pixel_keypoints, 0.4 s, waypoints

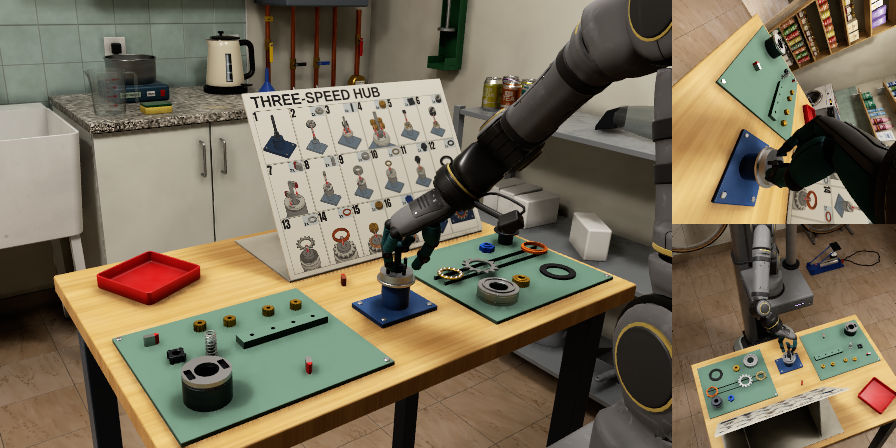R 93 54 850, -8 75 65, -99 4 -16, 12, tips 12 22 105, 12 56 105, 6 37 61. Base. Camera 422, 3 -93 -36

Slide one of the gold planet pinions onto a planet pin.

R582445494580550495555552494t500499500i500501500m500500500 B500500500
